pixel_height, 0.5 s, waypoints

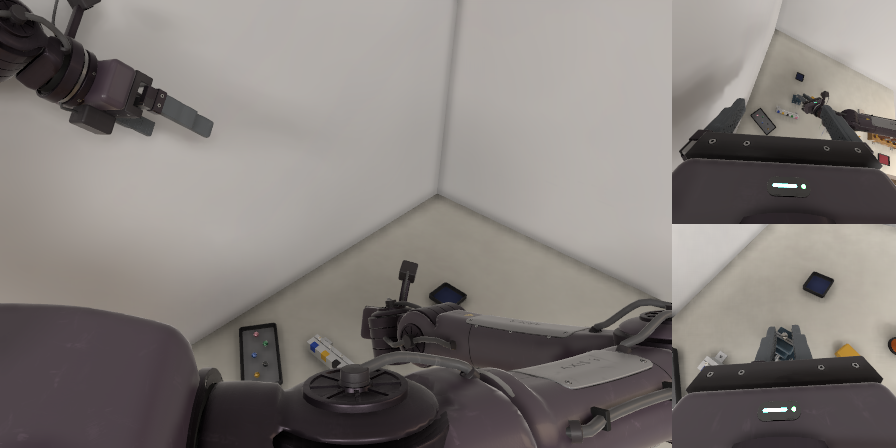R 100 688 668, 14 64 75, 98 0 -18, 22. L -210 297 624, 56 68 47, 79 -26 -56, 110. Camera 763, -1 59 81, 100 2 0

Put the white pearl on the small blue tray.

R400319071500499500478 L170125466500500500500
